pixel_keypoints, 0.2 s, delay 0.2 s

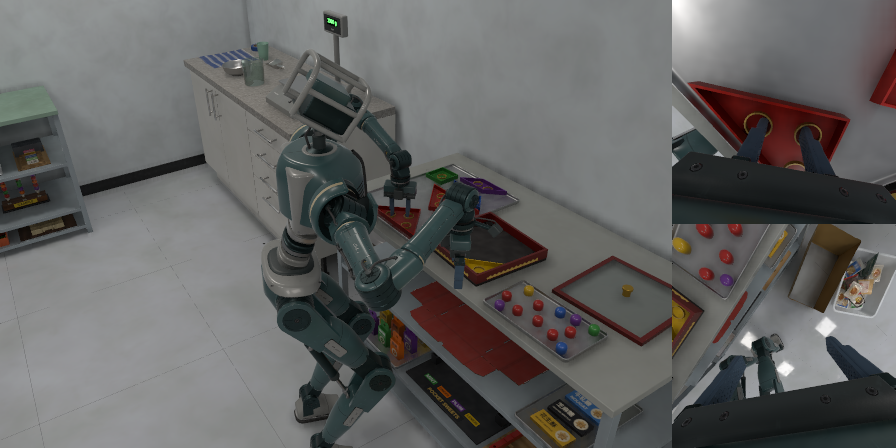R 306 116 1520, 5 86 51, -13 51 -85, 110. L 230 -40 2164, 4 85 52, 97 9 -23, 44. Base. Camera 1118, -5 -85 -52

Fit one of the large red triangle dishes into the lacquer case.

L563438500570482500555481499 B500500500
